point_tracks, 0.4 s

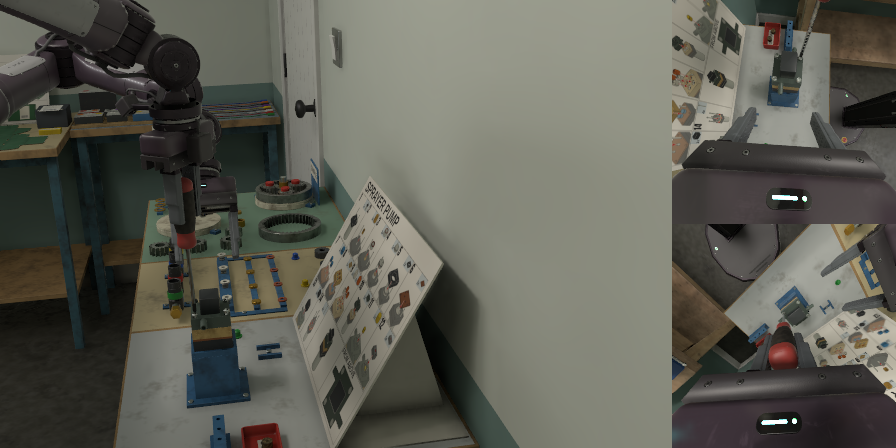R -212 -18 1111, 2 94 33, 42 -31 85, 29. L -207 47 1271, 13 96 -27, -98 9 -16, 78. Base. Camera 646, -3 -94 -33
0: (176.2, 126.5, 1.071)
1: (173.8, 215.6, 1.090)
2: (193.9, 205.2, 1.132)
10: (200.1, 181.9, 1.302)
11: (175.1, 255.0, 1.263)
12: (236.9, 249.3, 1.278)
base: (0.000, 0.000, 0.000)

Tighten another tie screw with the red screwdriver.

0: (175.3, 132.4, 1.073)
1: (177.7, 217.5, 1.107)
2: (190.1, 214.1, 1.119)
10: (199.9, 181.8, 1.302)
11: (174.9, 254.9, 1.263)
12: (236.6, 249.2, 1.278)
